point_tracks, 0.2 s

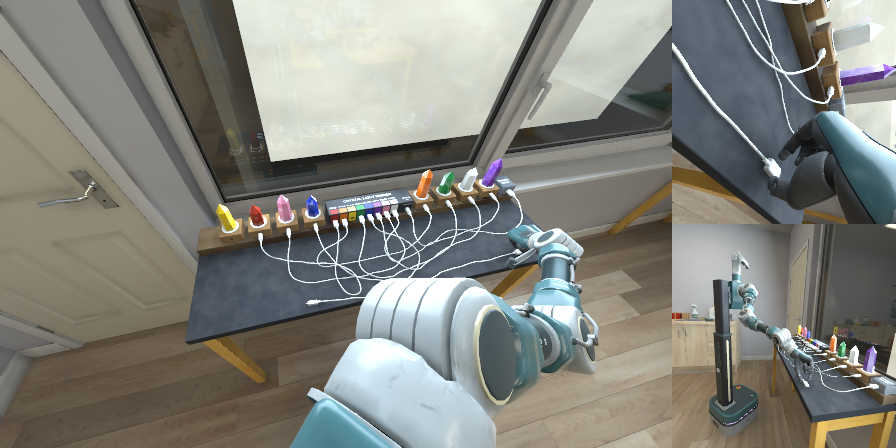R 620 85 818, 52 49 71, -23 -71 66, 12, tips 15 28 124, 15 65 125, 7 44 74, -10 40 66, -22 39 59. Base. Head -58 48. Camera 694, 0 -67 -75
0: (519.2, 232.0, 0.733)
1: (521.9, 252.0, 0.808)
2: (515.1, 244.7, 0.828)
3: (0.015, 0.028, 0.124)
4: (0.015, 0.065, 0.125)
5: (0.007, 0.044, 0.074)
6: (-0.010, 0.040, 0.066)
7: (-0.022, 0.039, 0.059)
base: (0.000, 0.000, 0.000)
head: (-1.005, 0.838)

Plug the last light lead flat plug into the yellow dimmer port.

0: (518.1, 233.4, 0.738)
1: (520.9, 253.2, 0.812)
2: (514.1, 245.9, 0.833)
3: (0.015, 0.028, 0.125)
4: (0.015, 0.066, 0.126)
7: (-0.021, 0.039, 0.059)
